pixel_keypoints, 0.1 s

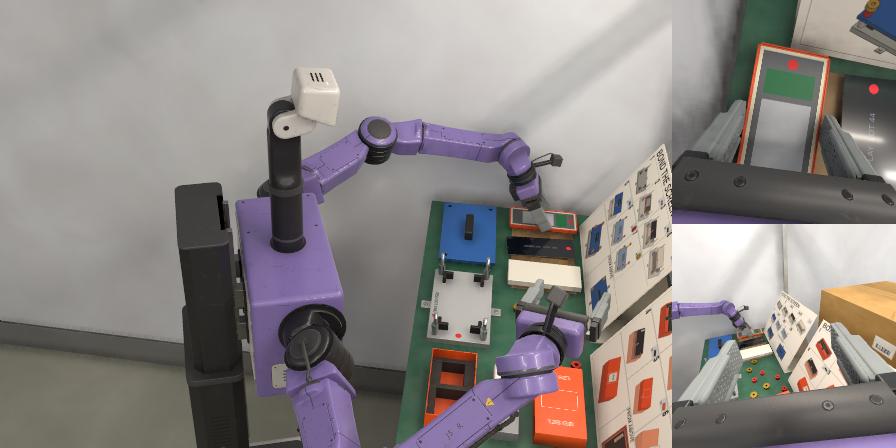R 368 114 1375, 50 -45 74, 86 17 -47, 94. L 527 -20 2220, 50 75 44, -17 58 -80, 78. Base. Camera 1325, 0 -81 -59

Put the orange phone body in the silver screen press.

R708670500697596500769618500 L689411488708482490708452487 B500500500
